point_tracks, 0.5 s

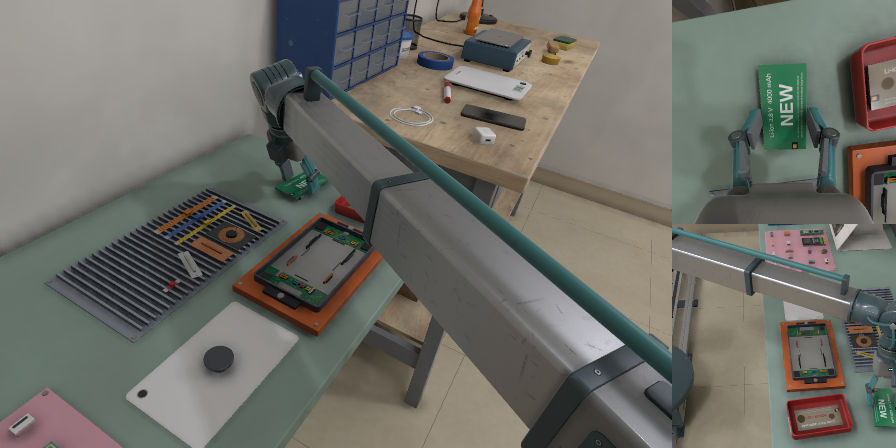R -73 -90 947, 11 62 78, 79 42 -44, 57. Camera 509, 10 -80 -58
0: (288.1, 134.5, 0.853)
1: (285.1, 172.2, 0.964)
2: (313.8, 186.4, 0.930)

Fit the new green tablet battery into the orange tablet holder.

0: (288.3, 130.0, 0.848)
1: (287.4, 169.4, 0.956)
2: (311.9, 181.5, 0.927)
